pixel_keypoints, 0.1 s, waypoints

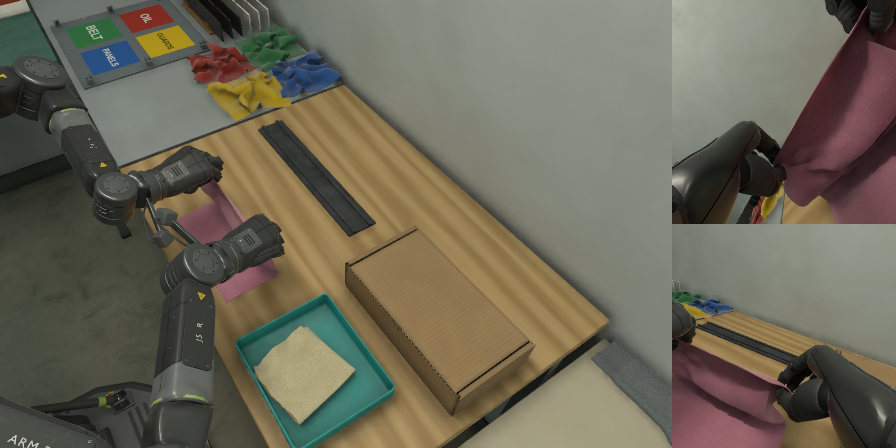R -147 30 953, -5 17 98, 77 -62 15, 0, tips 16 47 121, 21 57 125, 4 55 124, -13 52 122, -28 54 110. L -253 -92 1061, 18 1 98, -78 61 14, 0, tips 9 -49 120, 18 -53 125, 4 -57 126, -13 -48 122, -27 -51 109. Base. Camera 841, 0 -65 -76

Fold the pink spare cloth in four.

R426494509425519506433509507t501512495i499489496m500497499l500500500 L360414506381430506389421506t510479490i502517492m501511495r500499500l500499500 B500500500
